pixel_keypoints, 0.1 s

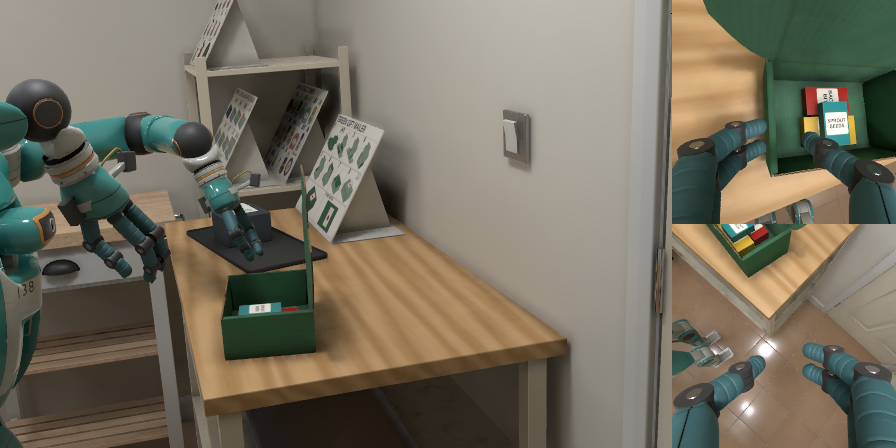R -256 55 1045, 36 79 50, 84 -4 -54, 36, tips 0 -27 146, 12 26 147, -12 26 147. L -161 52 1523, 46 89 2, -4 4 -100, 34, tips 0 26 145, 12 -25 146, -12 -25 146. Base. Camera 539, -6 -97 -25

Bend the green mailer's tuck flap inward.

R279398558313514543341502550t500500500i500500500m500500500 L386458502413545500417541504t500500500i500500500m500500500 B500500500
